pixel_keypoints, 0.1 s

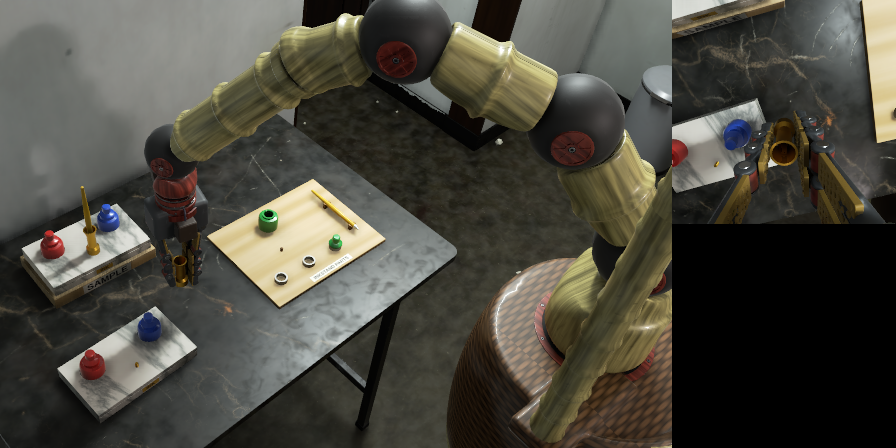R -271 85 1327, -10 69 71, 85 -31 42, 22. Base. Camera 1899, 11 -69 -71

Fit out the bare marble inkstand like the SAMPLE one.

R328528475322606476340592477 B500500500
